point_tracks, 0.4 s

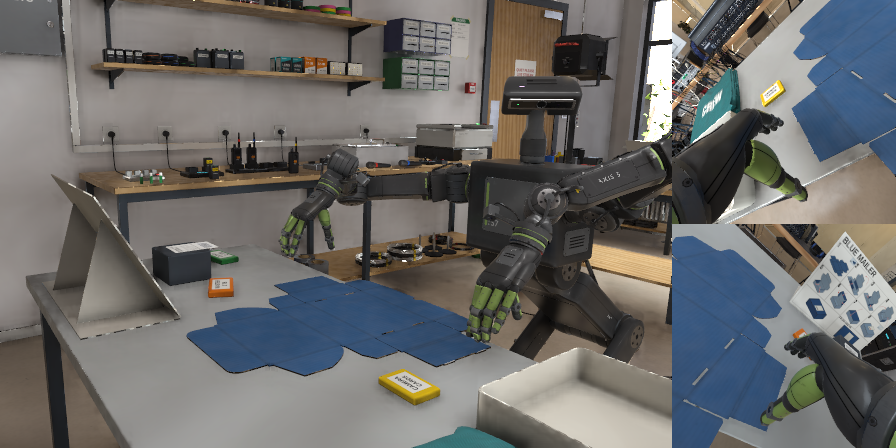R -59 58 1363, -1 98 18, -80 10 -59, 96, tips 15 -12 123, 21 106 124, 4 106 125, -13 107 122, -28 104 102. L 278 171 984, 4 97 23, 80 -17 57, 96, tips 15 12 123, 21 -106 124, 4 -106 125, -13 -107 122, -28 -104 102. Base. Camera 1202, 1 -98 -20
0: (310.4, 197.6, 1.341)
1: (329.8, 244.0, 1.397)
2: (289.9, 250.1, 1.329)
3: (0.015, -0.012, 0.123)
4: (0.021, 0.106, 0.124)
5: (0.004, 0.106, 0.125)
6: (-0.013, 0.107, 0.122)
7: (-0.028, 0.104, 0.102)
10: (497.2, 255.3, 0.956)
11: (515.9, 312.9, 1.017)
12: (472.9, 330.6, 0.951)
13: (0.015, 0.012, 0.123)
14: (0.021, -0.106, 0.124)
15: (0.004, -0.106, 0.125)
16: (-0.013, -0.107, 0.122)
17: (-0.028, -0.104, 0.102)
base: (0.000, 0.000, 0.000)

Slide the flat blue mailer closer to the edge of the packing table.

0: (297.1, 218.6, 1.315)
1: (319.3, 263.5, 1.374)
2: (278.2, 273.1, 1.306)
10: (437.2, 265.0, 0.978)
11: (459.1, 320.1, 1.040)
12: (413.2, 338.6, 0.974)
